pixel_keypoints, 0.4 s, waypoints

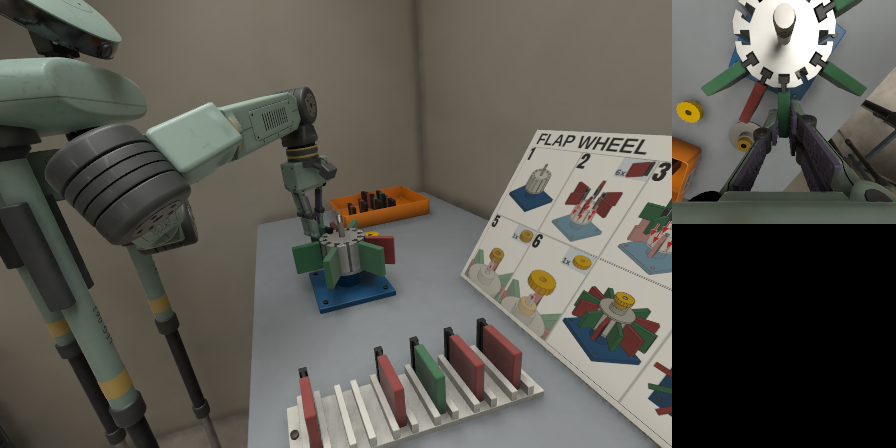R -45 7 687, 14 93 33, -73 33 -60, 11. Base. Camera 349, -14 -93 -34

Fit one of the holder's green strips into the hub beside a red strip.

R470429505483508500476512510 B500500500
